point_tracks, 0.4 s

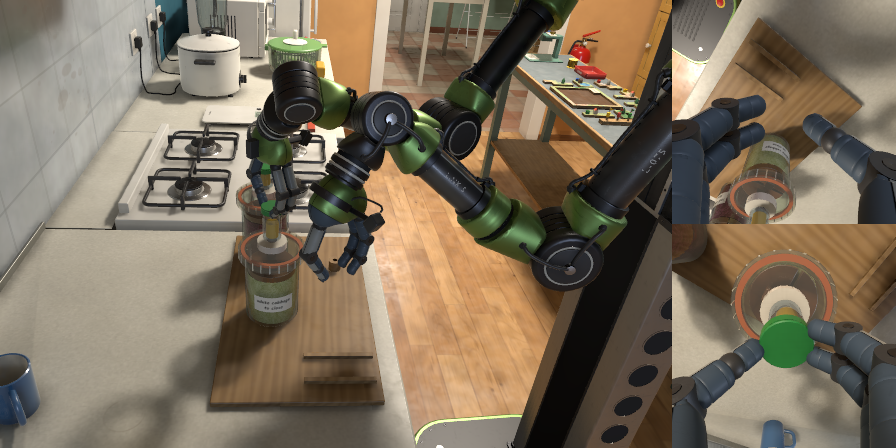R -119 -37 1019, -5 86 50, 68 40 -62, 31, tips 0 -23 144, 12 25 146, -12 24 146. L 0 65 849, -2 85 53, -80 30 -51, 28, tips 0 23 145, 12 -22 147, -12 -22 147. Base. Camera 774, 6 -85 -53
0: (269.1, 140.9, 0.959)
1: (261.4, 197.4, 1.035)
2: (278.2, 207.8, 1.004)
3: (0.000, -0.023, 0.144)
4: (0.012, 0.025, 0.146)
5: (-0.012, 0.024, 0.146)
10: (337.0, 196.8, 0.785)
11: (322.1, 271.1, 0.836)
12: (347.3, 260.5, 0.861)
13: (0.000, 0.023, 0.145)
14: (0.012, -0.022, 0.147)
15: (-0.012, -0.022, 0.147)
base: (0.000, 0.000, 0.000)

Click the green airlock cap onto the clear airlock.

0: (269.3, 149.7, 0.967)
1: (264.0, 206.7, 1.038)
2: (275.8, 214.2, 1.015)
3: (0.000, 0.007, 0.130)
4: (0.012, -0.004, 0.134)
5: (-0.012, -0.004, 0.135)
10: (337.1, 196.7, 0.785)
11: (322.3, 271.0, 0.837)
12: (347.3, 260.5, 0.861)
15: (-0.012, -0.021, 0.146)
